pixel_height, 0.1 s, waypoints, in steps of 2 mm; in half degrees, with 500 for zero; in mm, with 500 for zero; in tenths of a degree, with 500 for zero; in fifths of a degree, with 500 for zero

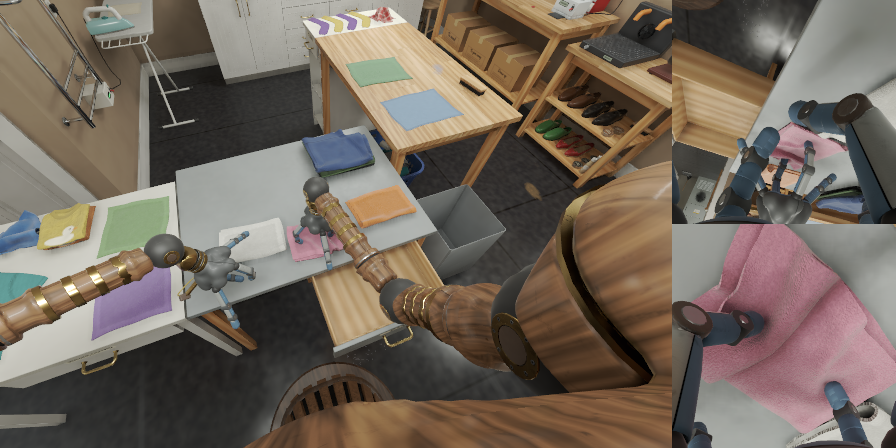R -60 943 574, 0 100 1, -96 0 -27, 99, tips 0 -39 179, 146 0 158, 0 79 178, -145 0 158. L -292 836 353, 40 91 14, -92 40 3, 20, tips 0 20 179, 144 0 159, 0 -20 179, -146 0 157. Base. Head -20 56. Camera 1765, 0 83 56, 100 0 0

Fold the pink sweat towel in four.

R319236409499499500492t500506500i500500500m499498500r499500499 L244276465500500500501t500500500i502500499m500500500r499500500 B500500500 E501500
